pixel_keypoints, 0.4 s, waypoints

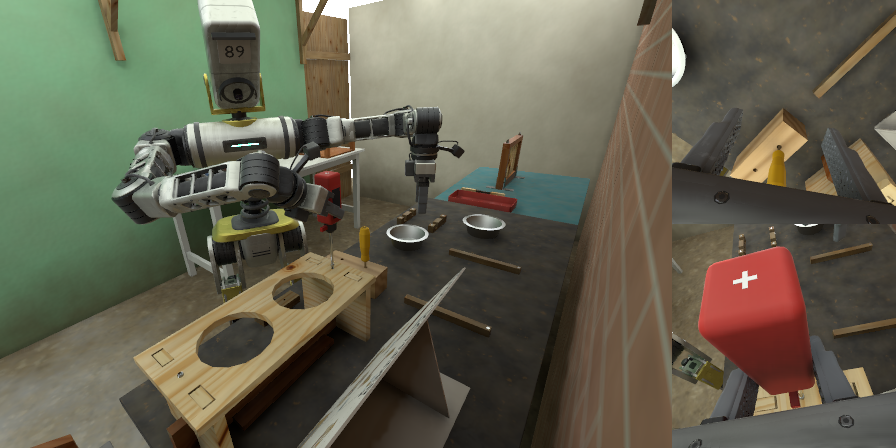R -14 -29 687, 53 24 81, 79 21 -58, 42. L 225 -55 836, 4 91 41, -16 41 -90, 72. Base. Camera 561, -4 -91 -40

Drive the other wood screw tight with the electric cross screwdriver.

R458459507484482501502489509 L586400499585477500582459500 B500500500
